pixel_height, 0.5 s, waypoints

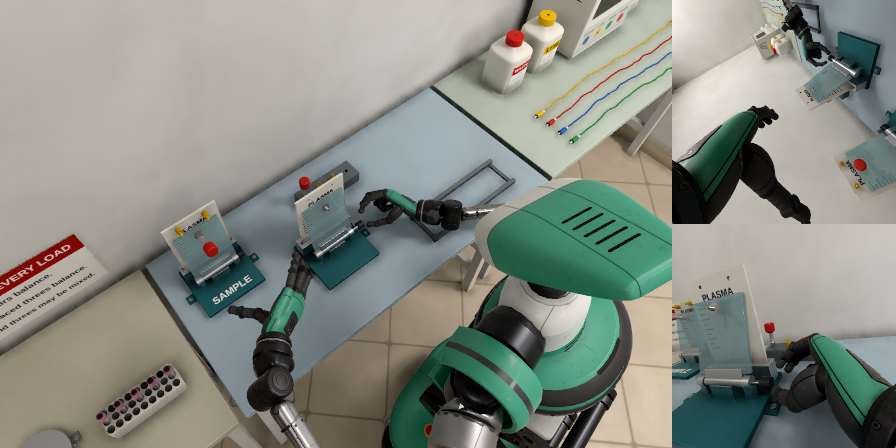R 50 1151 739, -83 51 -23, -47 -41 78, 27, tips 14 26 124, 24 67 125, 6 69 125, -10 42 59, -22 40 54. L -160 873 409, -60 25 76, -78 -1 -62, 96, tips 15 27 114, 21 -121 115, 4 -122 115, -13 -122 112, -28 -117 92. Base. Camera 1201, -2 85 53, 100 3 0

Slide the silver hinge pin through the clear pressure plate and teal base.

R357217053504514494501t501499500i500501500m501499500r500498507l501499505 L264285327500500501500t500501499i500500500m500500500r500500499l500498499 B500501500
